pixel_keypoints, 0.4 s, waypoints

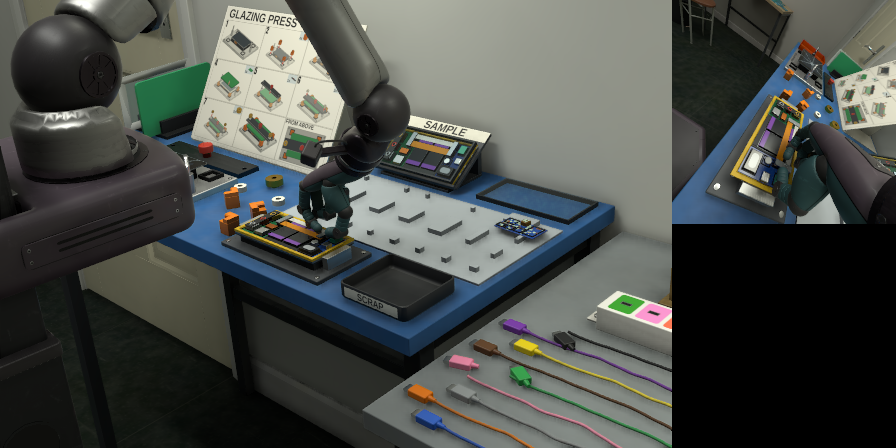R -15 19 1368, 5 92 38, -65 -26 71, 4, tips 18 33 106, 18 61 108, 7 43 68, -9 41 61, -22 40 55. Base. Camera 617, -8 -90 -42

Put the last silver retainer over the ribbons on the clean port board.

R485399498495517497483510499t500500500i500500500m500500502r500500501l500500501 B500500500
